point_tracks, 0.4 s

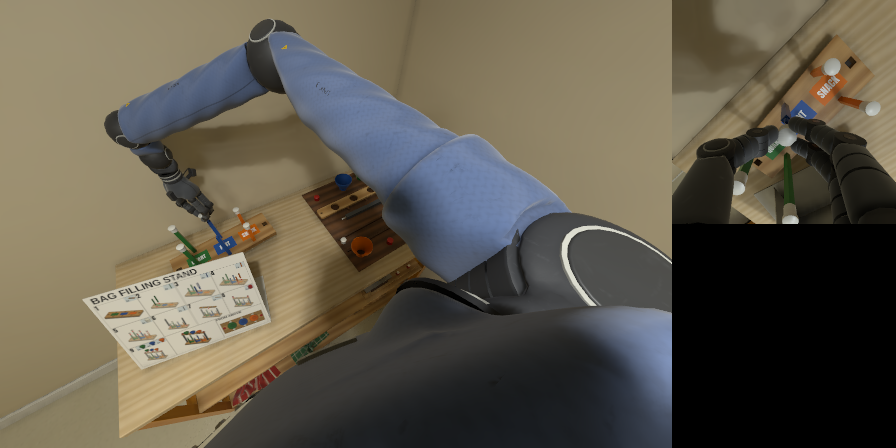R -519 -40 857, 0 60 80, 97 20 -16, 13, tips 0 -18 176, 15 15 178, -15 20 178. Base. Head -31 53. Camera 868, 0 -60 -80
0: (182.2, 190.1, 0.761)
1: (195.8, 211.8, 0.860)
2: (203.2, 213.4, 0.855)
3: (0.000, -0.018, 0.176)
4: (0.015, 0.015, 0.178)
5: (-0.015, 0.020, 0.178)
base: (0.000, 0.000, 0.000)
head: (-0.548, 0.923)

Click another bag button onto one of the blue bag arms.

0: (183.9, 190.0, 0.771)
1: (199.2, 211.7, 0.869)
2: (203.6, 212.6, 0.866)
3: (0.000, -0.003, 0.170)
4: (0.015, 0.005, 0.175)
5: (-0.015, 0.002, 0.171)
